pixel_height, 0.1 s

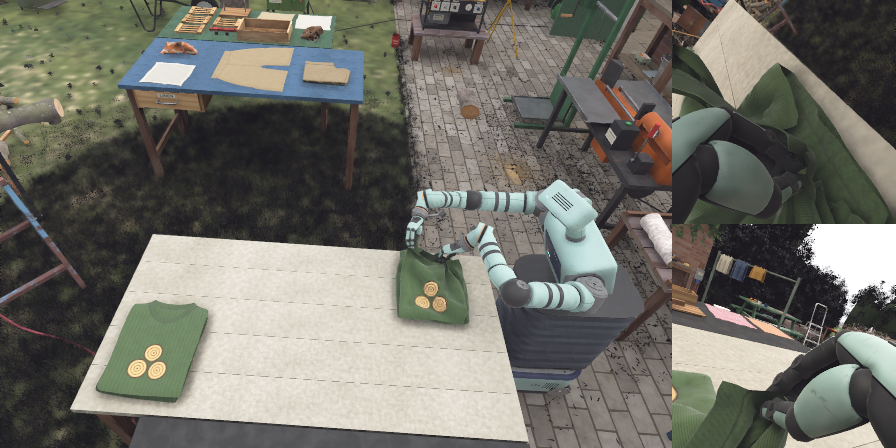R 350 1225 1049, -2 78 -63, -68 -47 -56, 0, tips 15 36 103, 18 48 106, 5 45 105. L 503 1328 1065, 0 100 0, 100 0 0, 0, tips 14 -40 101, 19 -47 105, 6 -45 104. Base. Camera 1372, 3 73 68, 100 -4 0

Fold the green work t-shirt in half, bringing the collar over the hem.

R411245140495500500500t505534477i497473485m499487493 L446257056500500500500t504472481i497525486m498511494 B500500500
